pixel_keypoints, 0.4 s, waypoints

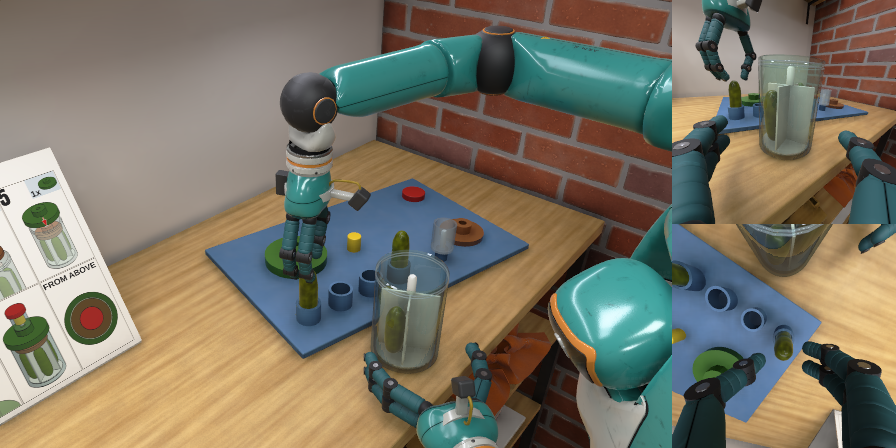R -38 51 845, -3 85 52, -31 49 -81, 40, tips 0 -29 146, 12 28 147, -12 28 147. L 113 176 761, -22 -49 84, 98 -11 19, 122, tips 0 70 145, 12 -69 147, -12 -69 147. Base. Camera 609, 2 -85 -53

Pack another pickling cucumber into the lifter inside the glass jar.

R473470521480559521464596517t500500500i500500500m500500500 L623812500635690499535714501i500500500m500500500 B500500500
